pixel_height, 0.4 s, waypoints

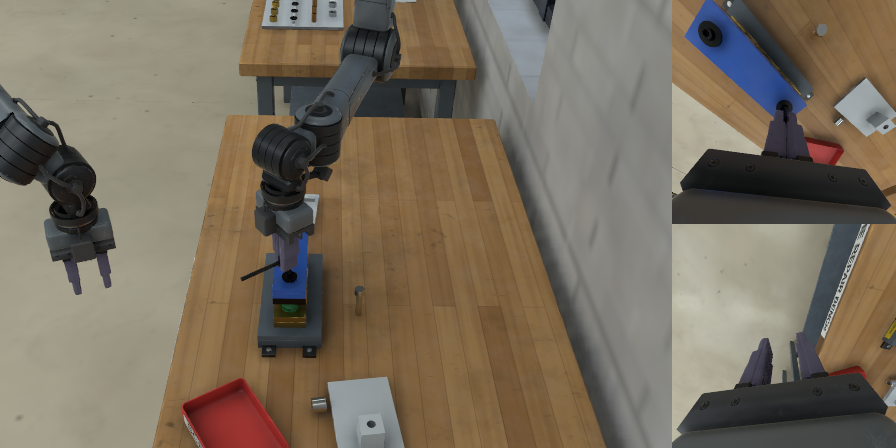R -380 820 886, 0 100 0, 93 0 37, 36. L -65 795 917, 1 100 -1, 60 -1 -80, 5. Base. Camera 963, 1 62 79, 100 -2 0

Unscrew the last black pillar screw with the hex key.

R090280143 L285260165500494500495 B500500500
